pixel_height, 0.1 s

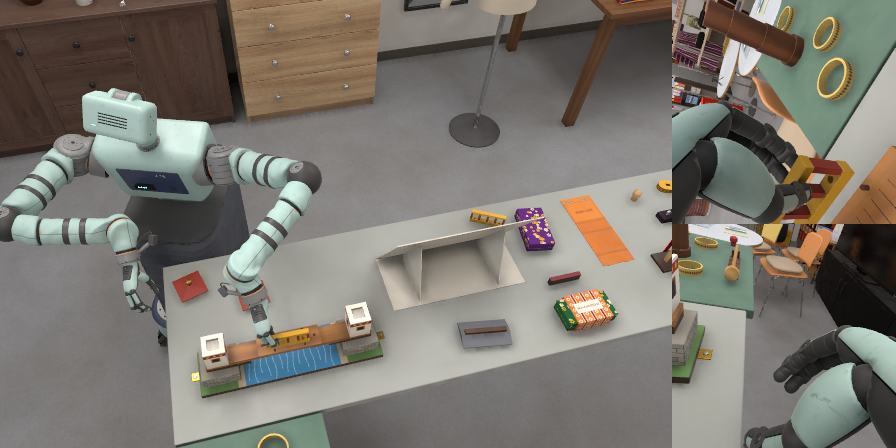R -494 1307 800, 47 87 -16, -24 -5 -97, 42, tips 13 12 104, 17 66 105, 3 67 105. L -154 1271 668, 33 95 2, -21 5 98, 8, tips 13 -29 103, 19 -49 105, 4 -50 104. Base. Camera 1445, 0 78 63, 100 0 0

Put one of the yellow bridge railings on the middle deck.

R150299138500500500501t500500500i500500500m500501500 L273337164501500500492t501485494i499508497m499506497 B500500500
